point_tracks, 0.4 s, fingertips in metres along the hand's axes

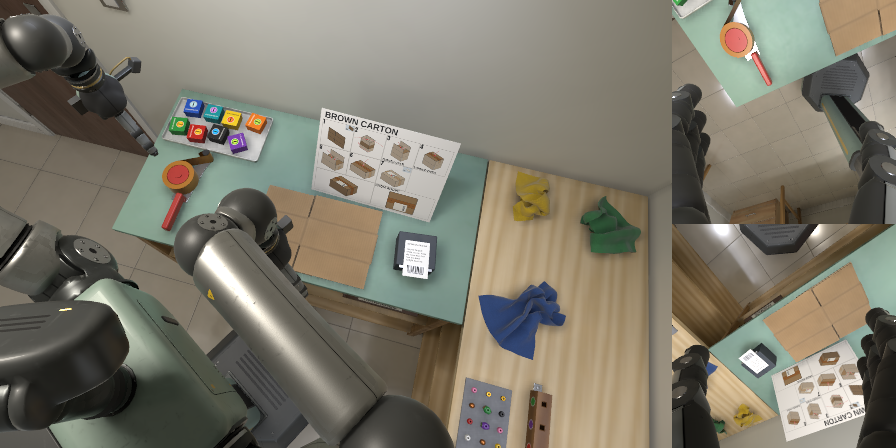R -114 73 719, 0 35 94, -71 -66 25, 126, tips 0 -75 145, 23 74 147, 0 74 147, -23 74 147. L -442 -207 829, 0 35 94, 71 66 -25, 126, tips 0 76 145, 23 -74 147, 0 -74 147, -23 -74 147. Base. Camera 1224, 0 -35 -94
0: (262.0, 242.9, 0.606)
1: (300.5, 289.9, 0.700)
2: (248.2, 236.1, 0.737)
3 thumb: (0.000, -0.075, 0.145)
4 index: (0.023, 0.074, 0.147)
5 middle: (0.000, 0.074, 0.147)
6 ring: (-0.023, 0.074, 0.147)
10: (97.1, 89.2, 0.717)
11: (149.6, 147.6, 0.811)
12: (110.6, 107.0, 0.848)
13 thumb: (0.000, 0.076, 0.145)
14 index: (0.023, -0.074, 0.147)
15 middle: (0.000, -0.074, 0.147)
16 ring: (-0.023, -0.074, 0.147)
base: (0.000, 0.000, 0.000)

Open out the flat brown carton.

0: (264.6, 244.8, 0.605)
1: (302.7, 291.4, 0.700)
2: (250.1, 237.4, 0.736)
10: (98.6, 90.0, 0.714)
11: (151.0, 148.4, 0.809)
12: (111.7, 107.4, 0.845)
